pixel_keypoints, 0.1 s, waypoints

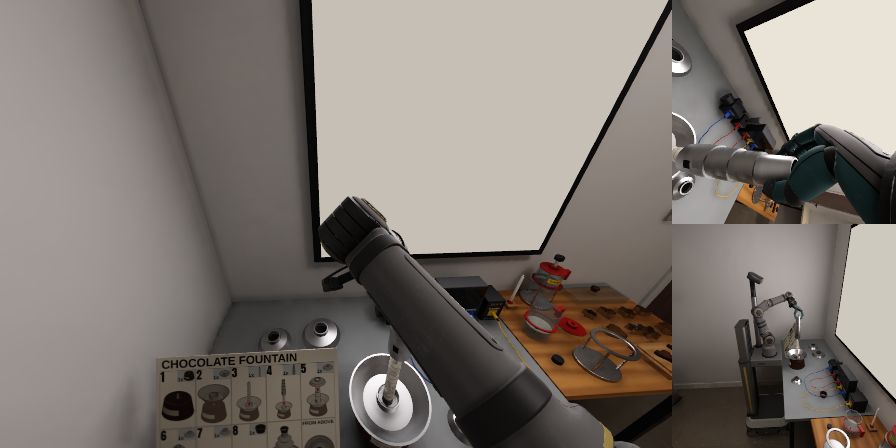R 133 114 406, 53 80 29, 23 -46 86, 28, tips 13 19 104, 18 61 105, 3 60 105. Base. Camera 784, 0 -88 -47

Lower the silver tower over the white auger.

R541515499573602515571582485t501515496i499489497m500494498 B500499500
